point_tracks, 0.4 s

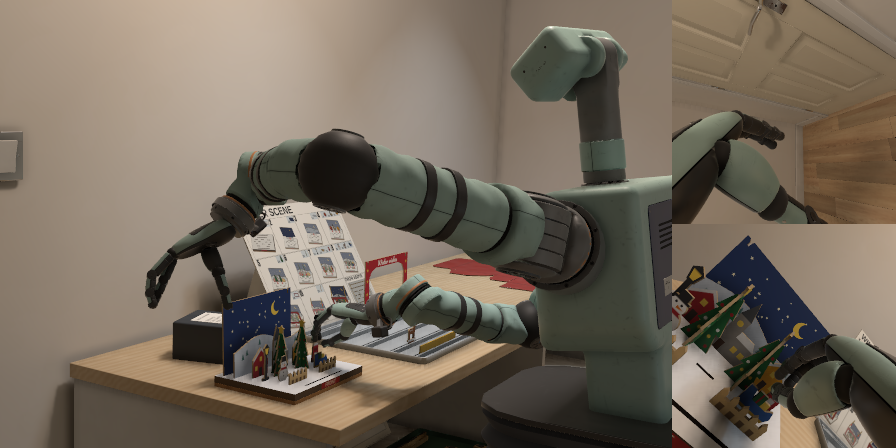R -16 223 1752, -44 81 38, -73 -57 38, 7, tips 15 45 100, 18 64 105, 3 65 105. L -197 105 1285, 1 97 -25, 98 4 20, 81, tips 13 10 103, 18 -89 104, 3 -90 105. Base. Camera 508, 4 -99 -13
0: (355.4, 292.5, 1.706)
1: (331.7, 348.3, 1.747)
2: (320.9, 339.1, 1.757)
3: (0.015, 0.045, 0.100)
4: (0.018, 0.064, 0.105)
5: (0.003, 0.065, 0.105)
10: (192.1, 214.9, 1.315)
11: (226.7, 301.6, 1.295)
12: (151.7, 299.6, 1.275)
13: (0.013, 0.010, 0.103)
14: (0.018, -0.089, 0.104)
15: (0.003, -0.090, 0.105)
base: (0.000, 0.000, 0.000)

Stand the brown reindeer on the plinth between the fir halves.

0: (356.6, 289.5, 1.709)
1: (335.0, 347.0, 1.747)
2: (320.1, 334.2, 1.762)
3: (0.013, 0.028, 0.104)
4: (0.017, 0.059, 0.105)
5: (0.004, 0.060, 0.105)
10: (192.0, 215.0, 1.315)
11: (226.6, 301.7, 1.295)
12: (151.5, 299.7, 1.275)
13: (0.013, 0.011, 0.103)
